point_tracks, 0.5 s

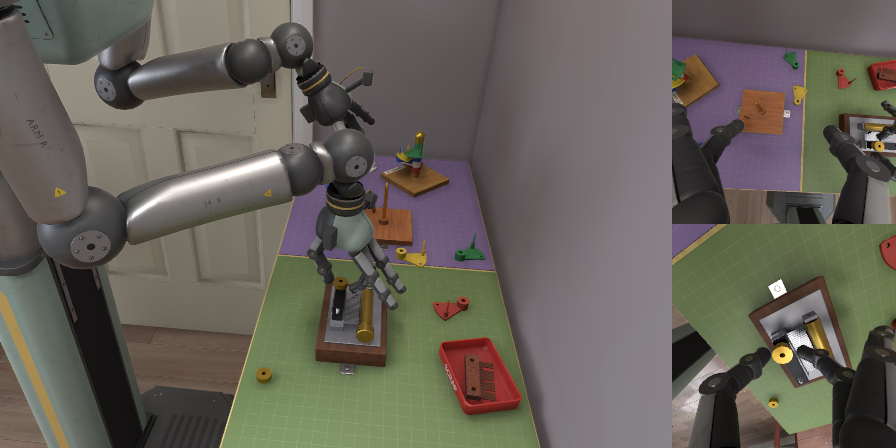R 10 94 902, -3 83 56, 89 28 -37, 30, tips 0 -25 145, 23 97 134, 0 23 147, -23 101 131. L 49 -138 1021, 54 73 42, -9 55 -83, 93, tips 0 56 145, 23 -102 129, 0 -55 146, -23 -102 129. Base. Camera 666, 3 -83 -56
0: (343.6, 219.9, 0.835)
1: (327.7, 274.3, 0.911)
2: (354.0, 283.7, 0.893)
3: (0.000, -0.025, 0.145)
4: (0.023, 0.097, 0.134)
5: (0.000, 0.023, 0.147)
6: (-0.023, 0.101, 0.131)
10: (326.1, 98.9, 0.971)
11: (359.2, 164.2, 0.974)
12: (361.9, 138.4, 1.068)
13: (0.000, 0.056, 0.145)
14: (0.023, -0.102, 0.129)
15: (0.000, -0.055, 0.146)
16: (-0.023, -0.102, 0.129)
base: (0.000, 0.000, 0.000)

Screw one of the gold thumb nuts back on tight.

0: (343.8, 219.3, 0.835)
1: (328.9, 283.6, 0.890)
2: (352.3, 273.2, 0.915)
3: (0.000, -0.025, 0.144)
4: (0.023, 0.099, 0.132)
5: (0.000, 0.022, 0.147)
6: (-0.023, 0.102, 0.129)
10: (326.1, 98.9, 0.971)
11: (359.2, 164.2, 0.974)
12: (361.9, 138.3, 1.069)
13: (0.000, 0.057, 0.145)
14: (0.023, -0.102, 0.130)
16: (-0.023, -0.102, 0.130)
